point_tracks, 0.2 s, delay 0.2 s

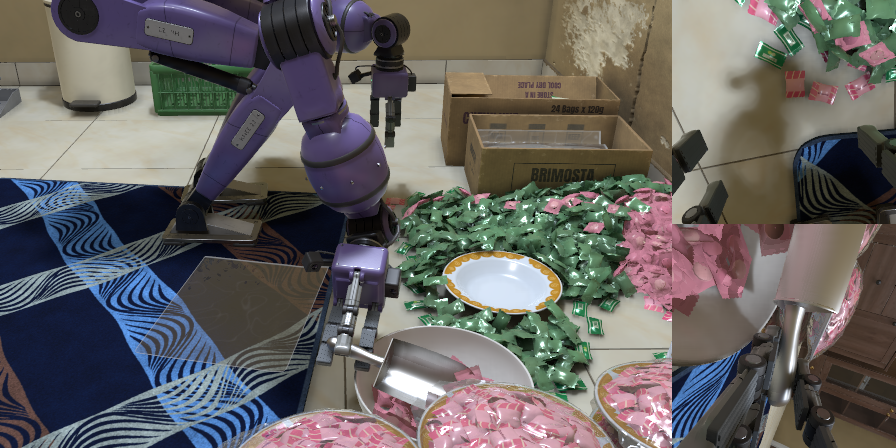R 12 175 961, -19 69 -70, -5 -72 -69, 19. L 122 -209 1637, 0 88 47, 0 47 -88, 128. Camera 745, 0 -88 -47
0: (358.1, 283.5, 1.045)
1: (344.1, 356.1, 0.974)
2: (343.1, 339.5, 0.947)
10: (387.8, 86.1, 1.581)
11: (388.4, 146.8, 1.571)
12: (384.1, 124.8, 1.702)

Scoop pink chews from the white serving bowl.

0: (349.1, 281.1, 1.053)
1: (340.9, 349.4, 0.974)
2: (340.5, 340.9, 0.960)
